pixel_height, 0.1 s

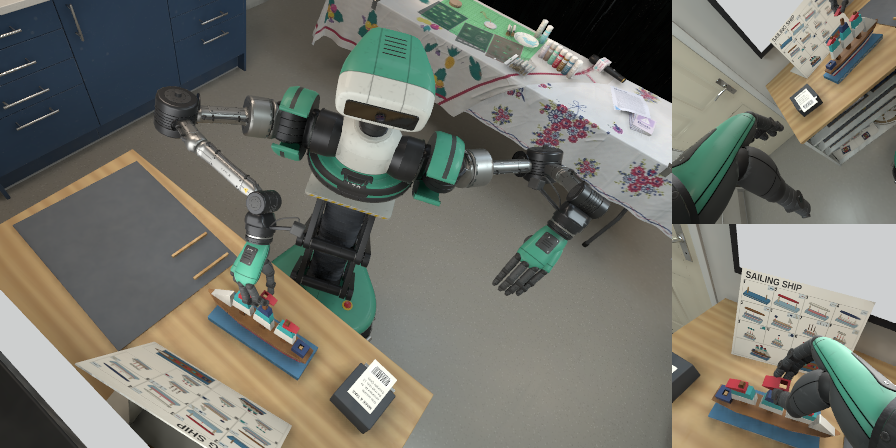R -6 890 405, 36 91 -22, -56 2 -83, 12, tips 15 32 124, 24 59 125, 6 60 125, -10 43 56, -22 42 51. L 557 783 471, 1 100 0, 70 -1 72, 96, tips 15 12 123, 21 -106 124, 4 -106 125, -13 -107 122, -28 -104 102. Base. Camera 1146, 14 81 57, 98 -17 0

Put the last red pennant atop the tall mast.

R265298245499503498488t502514496i499493498m499494498r500499500l501499501 L510268364 B500500500
